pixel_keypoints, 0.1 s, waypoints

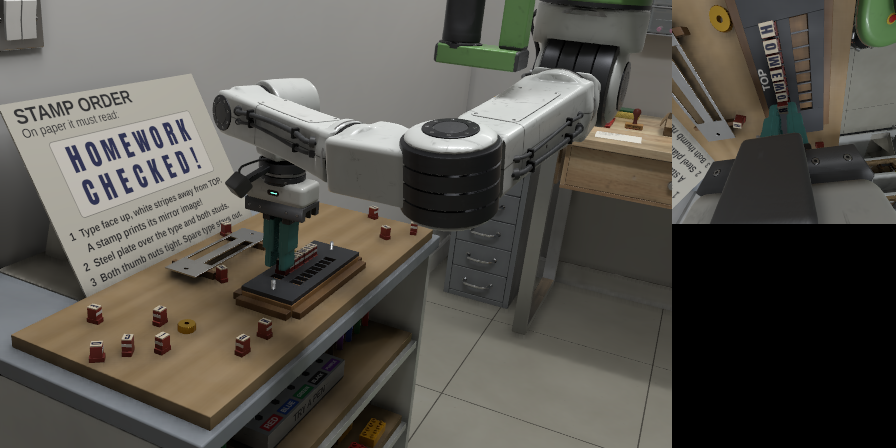R -82 50 1026, -7 93 35, 88 22 -41, 13. Base. Camera 487, 7 -93 -35

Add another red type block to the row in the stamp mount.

R447440503438554500449559505 B500500500
